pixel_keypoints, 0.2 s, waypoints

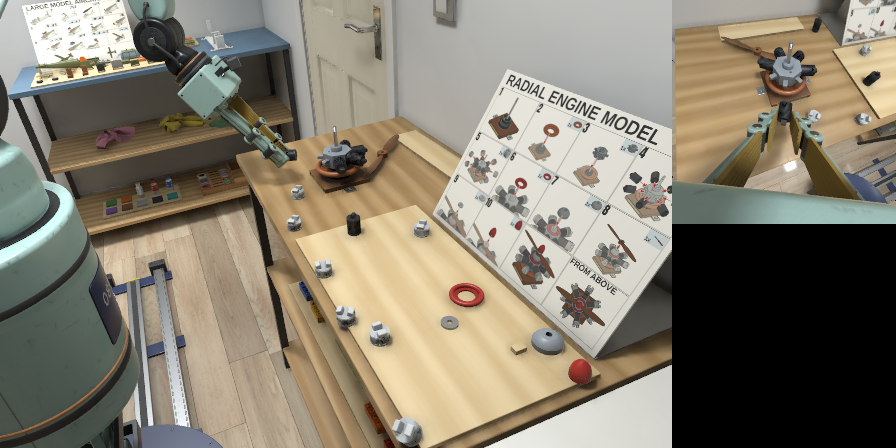R -130 -161 1173, 68 65 35, -8 53 -84, 25. Camera 1353, -9 -84 -53

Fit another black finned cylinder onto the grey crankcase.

R408342507448393505445403510
